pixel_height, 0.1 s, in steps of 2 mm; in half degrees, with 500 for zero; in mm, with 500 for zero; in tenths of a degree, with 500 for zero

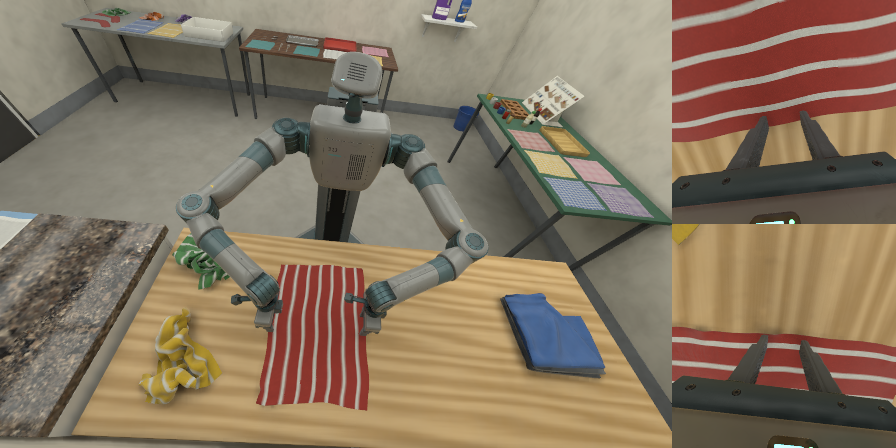R -131 922 290, 0 100 0, 7 0 100, 54. L 200 923 286, 0 100 1, 7 0 100, 54. Base. Camera 1752, 8 77 63, 99 -11 0

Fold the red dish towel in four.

R271319415500500500500 L362323414 B500500500
